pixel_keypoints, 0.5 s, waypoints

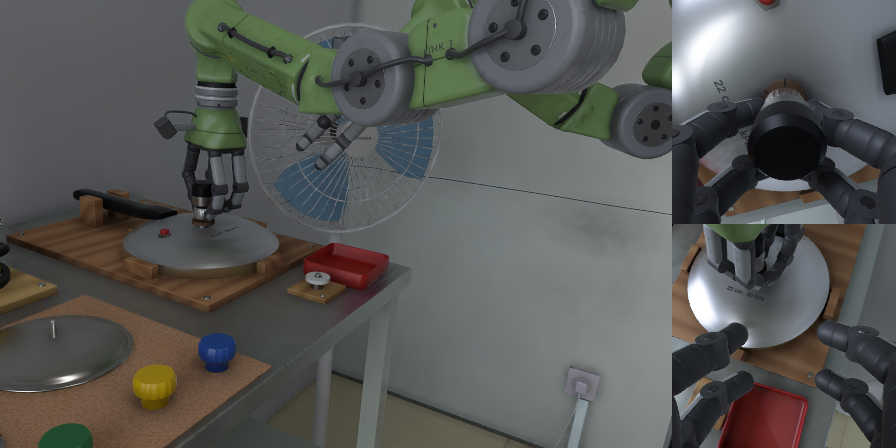R -26 -110 870, -69 65 30, 14 -29 95, 44, tips 18 -30 147, 18 29 147, -18 29 147, -18 -30 146. L -180 -24 891, -8 95 30, -64 -27 72, 19, tips 18 17 145, 18 -17 145, -18 -5 140, -18 5 141. Base. Camera 321, 8 -95 -30

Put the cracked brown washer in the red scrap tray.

R539297500477391497486381502t500500500i500500500m500500500r500500500 L368351505359471486376471524t500466481i500546468m500531478r500469477 B500500500
